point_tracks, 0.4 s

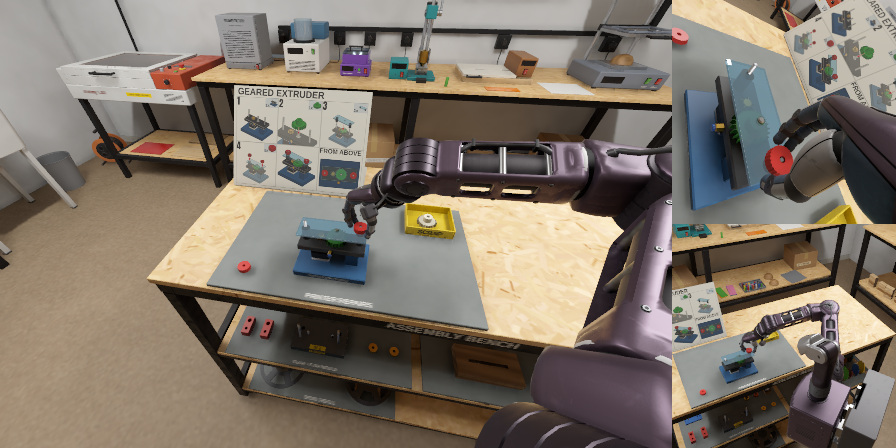R 48 7 537, 1 75 67, -57 -54 62, 32, tips 12 17 104, 20 61 105, 5 62 105, -8 34 52, -18 33 47. Base. Head -24 42. Camera 492, 0 -75 -67
0: (362.2, 174.6, 0.457)
1: (367.3, 233.7, 0.521)
2: (351.1, 219.5, 0.553)
3: (0.012, 0.017, 0.104)
4: (0.020, 0.061, 0.105)
5: (0.005, 0.062, 0.105)
6: (-0.008, 0.034, 0.052)
7: (-0.018, 0.033, 0.047)
base: (0.000, 0.000, 0.000)
head: (-0.413, 0.729)

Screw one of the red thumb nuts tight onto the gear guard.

0: (363.2, 174.3, 0.457)
1: (372.7, 227.7, 0.533)
2: (346.8, 224.7, 0.541)
4: (0.020, 0.062, 0.105)
6: (-0.008, 0.034, 0.054)
7: (-0.018, 0.034, 0.049)
head: (-0.411, 0.730)
